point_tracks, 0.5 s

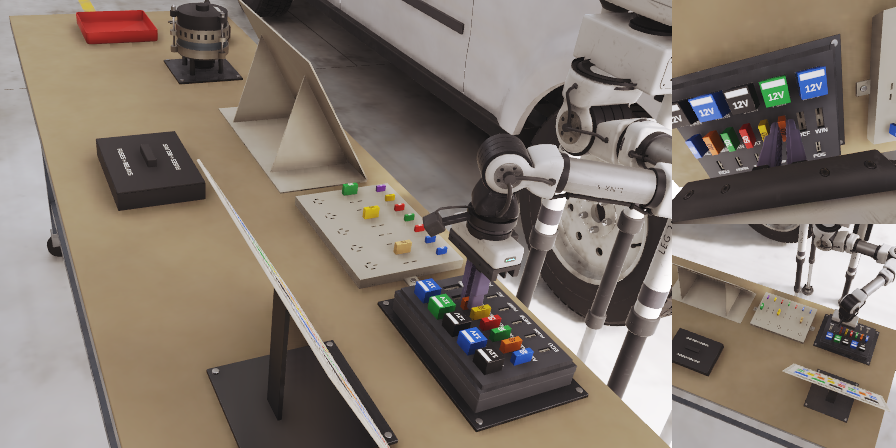R 202 110 1080, -9 85 52, -42 -51 75, 8. Base. Camera 687, 9 -85 -52
0: (487.5, 228.7, 1.017)
1: (476.3, 302.2, 1.070)
2: (465.8, 291.2, 1.091)
base: (0.000, 0.000, 0.000)

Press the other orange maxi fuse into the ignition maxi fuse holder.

0: (486.9, 228.8, 1.017)
1: (479.1, 305.3, 1.064)
2: (463.1, 288.3, 1.096)
